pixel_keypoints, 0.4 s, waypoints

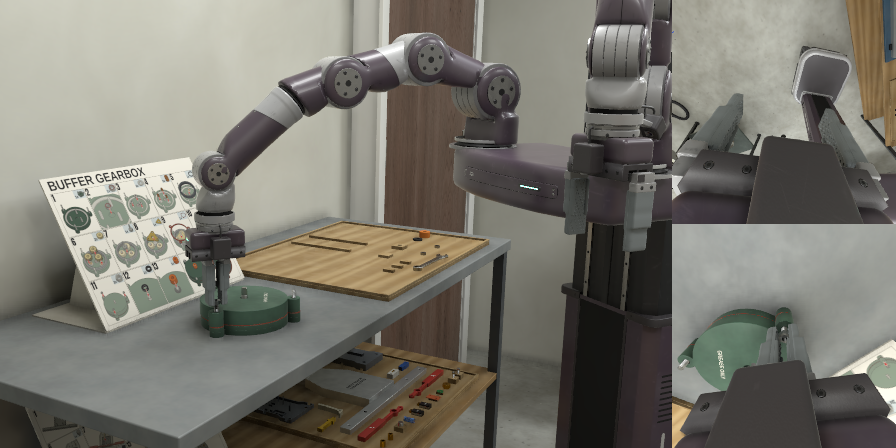R -211 129 1398, -1 98 20, -91 7 -40, 12. L 340 11 1006, -1 98 20, -42 -19 89, 94. Base. Camera 483, 1 -98 -20

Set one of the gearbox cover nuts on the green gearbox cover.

R379513500388611500373612501 L772371500734499500798525500 B500500500
